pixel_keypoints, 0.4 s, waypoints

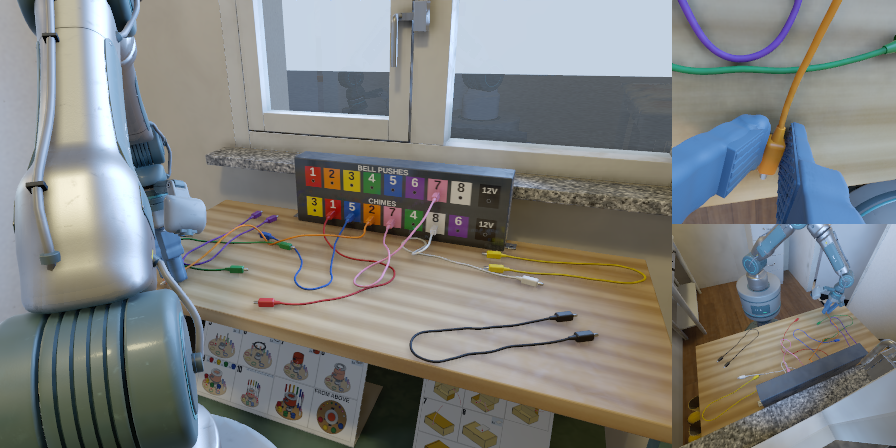R -304 99 910, 19 95 24, 75 2 -67, 12. Base. Camera 460, -3 -91 -40

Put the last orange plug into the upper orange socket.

R320464486335556482341557491 B500500500
